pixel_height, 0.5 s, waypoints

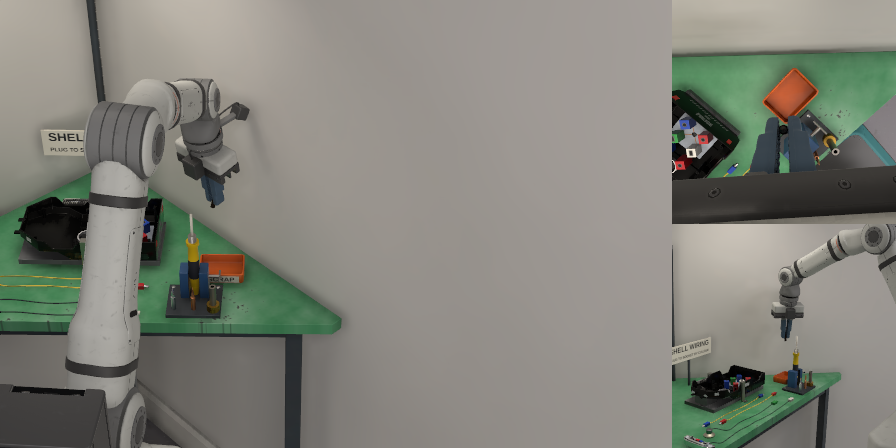R -180 1227 1637, 10 99 12, 76 0 -65, 7. Camera 1409, 2 62 79, 100 -3 0

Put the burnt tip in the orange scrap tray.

R215242072488535513493
